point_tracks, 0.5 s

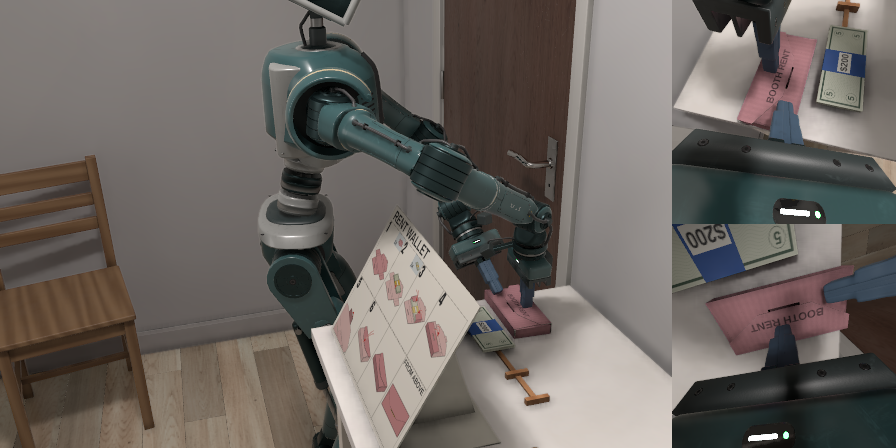R 399 162 1544, 8 86 51, -19 -49 85, 0. L 348 139 1600, 38 86 -34, -92 35 -16, 0. Base. Camera 828, -6 -91 -40
0: (528.2, 252.1, 1.483)
1: (527.4, 302.8, 1.536)
2: (523.5, 297.3, 1.553)
10: (470.8, 239.1, 1.641)
11: (491.2, 288.7, 1.599)
12: (499.3, 285.4, 1.602)
base: (0.000, 0.000, 0.000)

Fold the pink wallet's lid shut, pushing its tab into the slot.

0: (526.4, 249.4, 1.479)
1: (525.4, 300.3, 1.531)
2: (521.4, 294.8, 1.548)
10: (471.0, 241.8, 1.644)
11: (490.9, 291.8, 1.604)
12: (499.0, 288.6, 1.607)
